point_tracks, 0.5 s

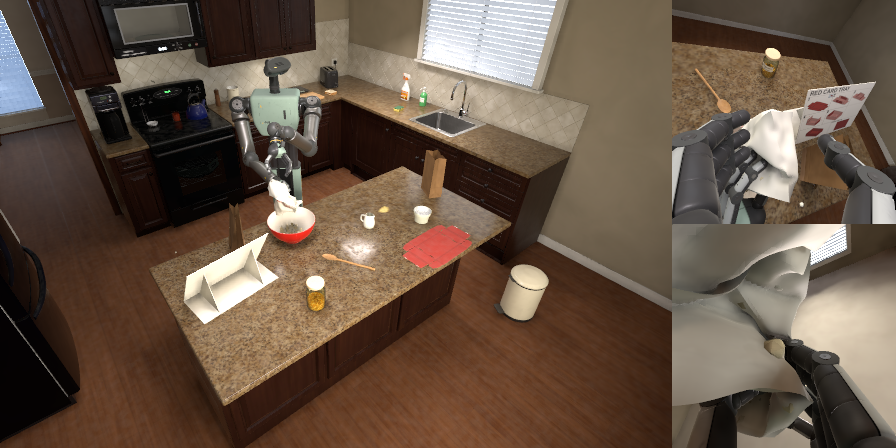R -278 -182 2048, 29 12 -95, 79 -58 17, 0, tips 0 -10 138, 23 -6 144, 0 6 149, -23 -5 145. L -290 -264 1965, 13 97 -21, -89 2 -45, 75, tips 0 47 145, 23 -45 147, 0 -45 147, -23 -45 147. Base. Camera 2303, 0 -81 -59
0: (278.8, 187.7, 2.162)
1: (280.8, 189.6, 2.047)
2: (283.9, 187.5, 2.050)
3: (0.000, -0.010, 0.138)
4: (0.023, -0.006, 0.144)
5: (0.000, 0.006, 0.149)
6: (-0.023, -0.005, 0.145)
10: (275.5, 148.9, 1.990)
11: (268.6, 170.5, 1.944)
12: (286.6, 171.3, 1.986)
13: (0.000, 0.047, 0.145)
14: (0.023, -0.045, 0.147)
15: (0.000, -0.045, 0.147)
16: (-0.023, -0.045, 0.147)
base: (0.000, 0.000, 0.000)

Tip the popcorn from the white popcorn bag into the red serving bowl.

0: (278.8, 187.6, 2.162)
1: (280.8, 189.5, 2.047)
2: (284.0, 187.4, 2.050)
3: (0.000, -0.010, 0.140)
4: (0.023, -0.008, 0.142)
5: (0.000, -0.008, 0.142)
6: (-0.023, -0.009, 0.142)
10: (274.8, 149.5, 1.990)
11: (268.2, 171.2, 1.943)
12: (286.3, 171.8, 1.987)
13: (0.000, 0.048, 0.145)
14: (0.023, -0.046, 0.147)
15: (0.000, -0.046, 0.147)
16: (-0.023, -0.046, 0.147)
